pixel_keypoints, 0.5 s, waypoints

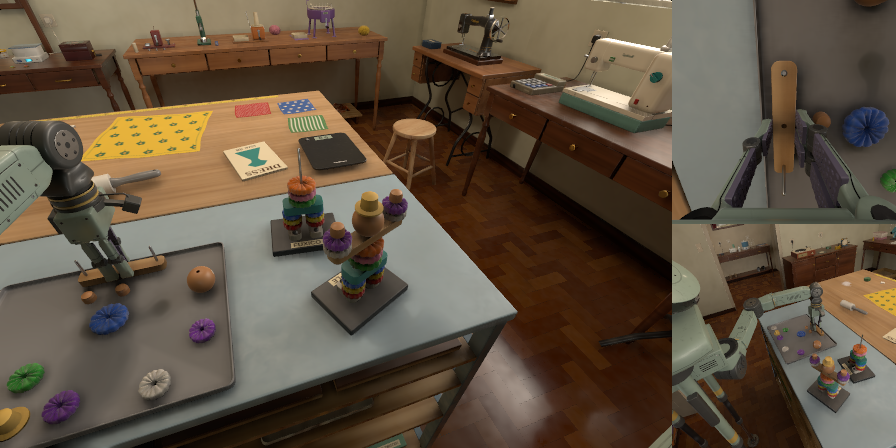R -417 76 612, 1 77 64, 31 61 -73, 28. Base. Camera 1337, 0 -77 -64

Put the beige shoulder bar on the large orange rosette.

R278417393310496404307517409 B500500500
